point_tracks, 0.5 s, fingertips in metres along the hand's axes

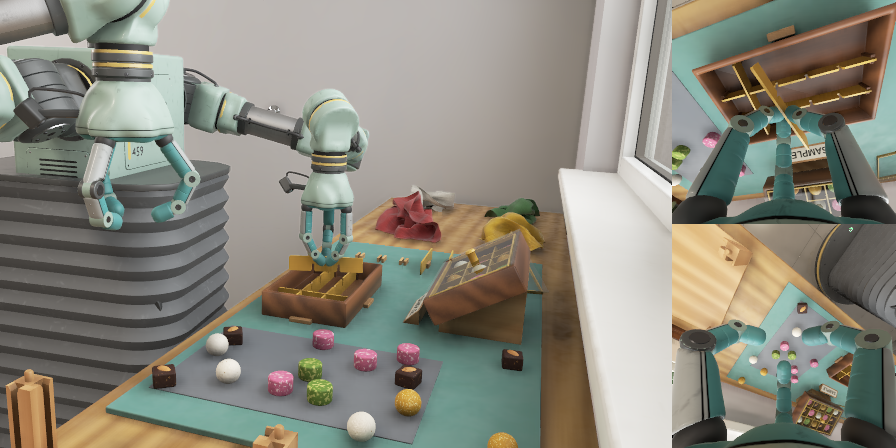R -221 -2 662, -3 97 23, 23 -22 95, 44, tips 0 -30 132, 26 15 132, -26 15 132. L -18 56 1065, -4 97 23, 7 -22 97, 2, tips 0 10 147, 6 -4 147, -7 -5 147. Base. Camera 384, 4 -97 -22
0: (124.0, 108.1, 0.634)
1: (112.0, 228.0, 0.631)
2: (144.7, 215.4, 0.692)
3 thumb: (0.000, -0.030, 0.132)
4 index: (0.026, 0.015, 0.132)
5 middle: (-0.026, 0.015, 0.132)
10: (327.1, 187.2, 1.038)
11: (325.2, 253.9, 1.075)
12: (324.2, 257.3, 1.054)
13 thumb: (0.000, 0.010, 0.147)
14 index: (0.006, -0.004, 0.147)
15 middle: (-0.007, -0.005, 0.147)
base: (0.000, 0.000, 0.000)

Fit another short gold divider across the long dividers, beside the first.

0: (124.3, 108.2, 0.635)
1: (112.2, 228.1, 0.632)
2: (145.0, 215.4, 0.693)
3 thumb: (0.000, -0.031, 0.133)
10: (324.9, 191.9, 1.033)
11: (323.1, 258.9, 1.070)
12: (321.8, 262.2, 1.050)
13 thumb: (0.000, 0.003, 0.144)
14 index: (-0.001, 0.001, 0.143)
15 middle: (-0.001, -0.001, 0.143)
